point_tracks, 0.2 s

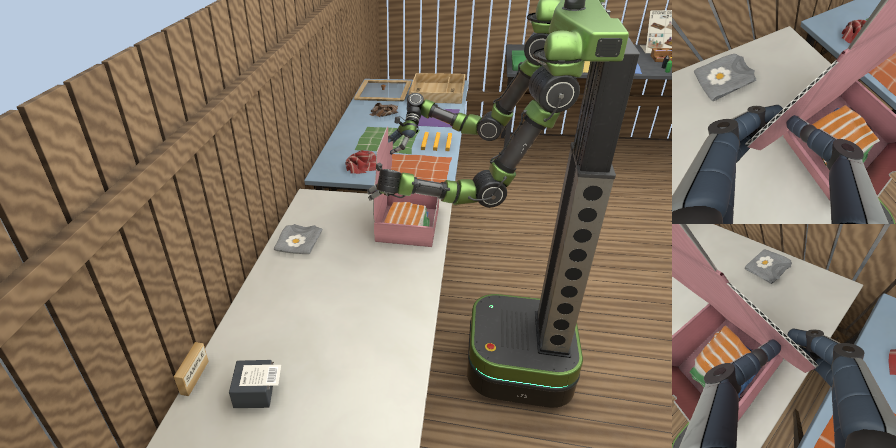R 240 -321 2282, -62 77 14, -43 -49 76, 10, tips 0 -12 144, 12 12 145, -12 18 146. L 151 -119 1998, -38 23 90, 81 -38 44, 8, tips 0 11 144, 12 -9 145, -12 -18 147. Base. Camera 1299, -7 -82 -56
0: (407.7, 127.3, 2.265)
1: (391.8, 150.6, 2.271)
2: (388.3, 148.0, 2.293)
3: (0.000, -0.012, 0.144)
4: (0.012, 0.012, 0.145)
5: (-0.012, 0.018, 0.146)
10: (389.3, 182.3, 1.891)
11: (377.4, 190.5, 2.005)
12: (371.6, 193.1, 1.992)
13: (0.000, 0.011, 0.144)
14: (0.012, -0.009, 0.145)
15: (-0.012, -0.018, 0.147)
base: (0.000, 0.000, 0.000)

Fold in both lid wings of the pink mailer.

0: (408.6, 127.9, 2.261)
1: (392.1, 150.7, 2.270)
2: (389.7, 149.0, 2.285)
3: (0.000, -0.010, 0.143)
4: (0.012, 0.010, 0.144)
5: (-0.012, 0.009, 0.144)
10: (391.1, 181.7, 1.893)
11: (378.3, 190.2, 2.005)
12: (374.2, 192.1, 1.996)
13: (0.000, 0.010, 0.143)
14: (0.012, -0.008, 0.144)
15: (-0.012, -0.011, 0.144)
